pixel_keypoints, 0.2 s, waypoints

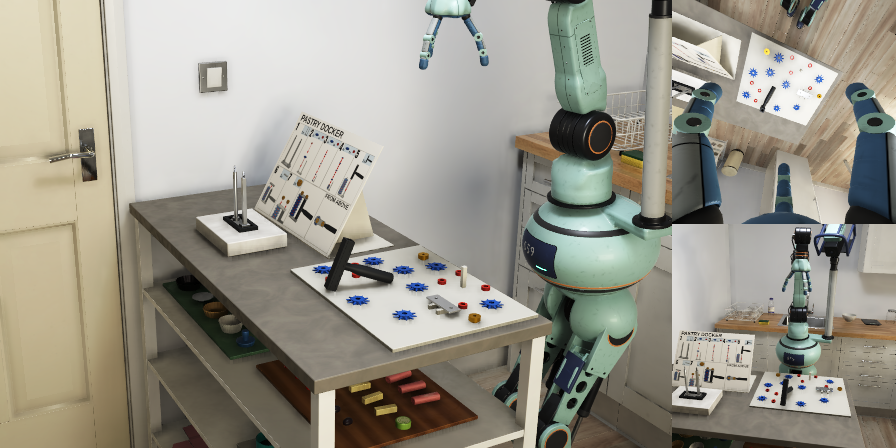R 233 -353 2043, -1 94 33, 35 32 -88, 142, tips 0 -82 147, 71 41 147, -71 41 147. Base. Camera 1717, 1 -94 -33

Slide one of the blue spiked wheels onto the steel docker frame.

R611166499591243499625262499 B534440520
